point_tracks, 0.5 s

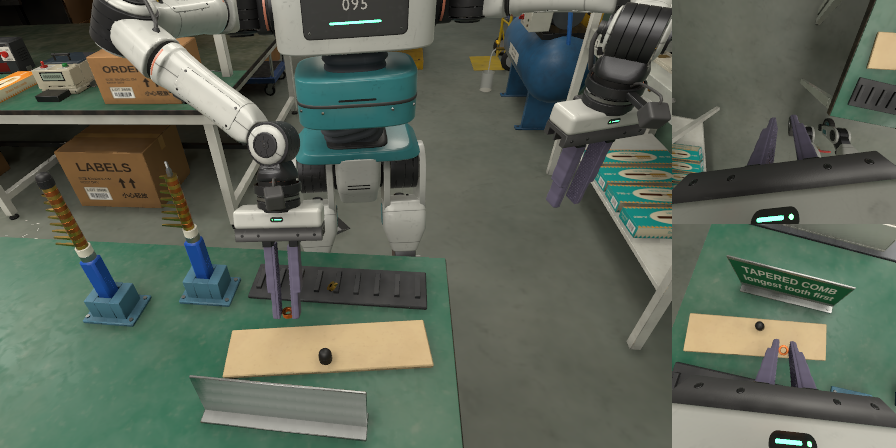R -78 135 669, 4 97 25, -100 2 7, 18. L 375 -46 693, 3 72 69, -97 18 -14, 26. Base. Camera 590, -6 -79 -62
0: (280.4, 235.1, 0.640)
1: (298.0, 307.8, 0.668)
2: (274.0, 308.0, 0.671)
10: (592.4, 131.2, 0.610)
11: (551.2, 197.2, 0.690)
12: (576.5, 192.5, 0.696)
base: (0.000, 0.000, 0.000)

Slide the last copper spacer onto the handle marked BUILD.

0: (242.9, 163.5, 0.591)
1: (265.7, 244.2, 0.622)
2: (241.0, 246.2, 0.621)
10: (592.2, 131.1, 0.610)
11: (551.2, 197.1, 0.690)
12: (576.4, 192.4, 0.696)
